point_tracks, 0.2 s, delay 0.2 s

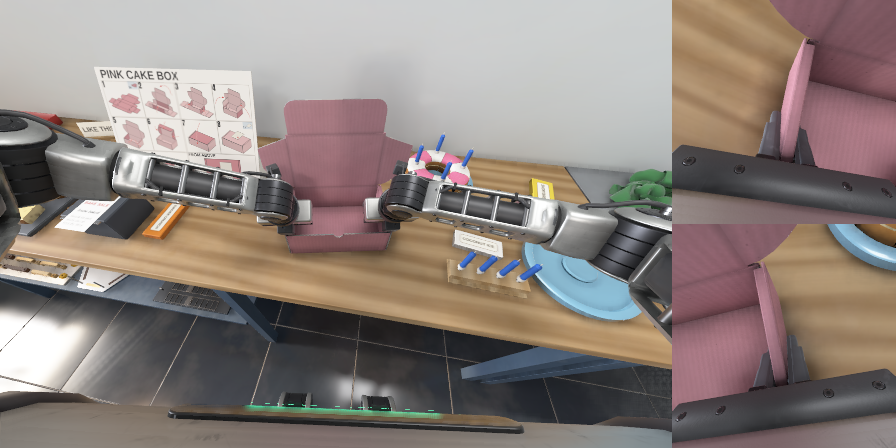R 115 -15 591, -2 15 99, 100 -3 2, 9. L -110 -8 586, -3 15 99, 100 -3 3, 9. Base. Head 2 52. Camera 479, 0 -62 -79
0: (391.7, 206.8, 0.472)
1: (373.8, 217.3, 0.590)
2: (385.0, 216.9, 0.591)
10: (283.0, 210.1, 0.467)
11: (298.1, 219.6, 0.586)
12: (286.6, 220.0, 0.585)
base: (0.000, 0.000, 0.000)
head: (0.033, 0.907)

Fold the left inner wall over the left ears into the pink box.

0: (392.1, 206.0, 0.472)
1: (369.8, 216.4, 0.589)
2: (389.1, 215.7, 0.591)
10: (282.7, 209.9, 0.466)
11: (302.0, 218.9, 0.585)
12: (282.3, 219.5, 0.584)
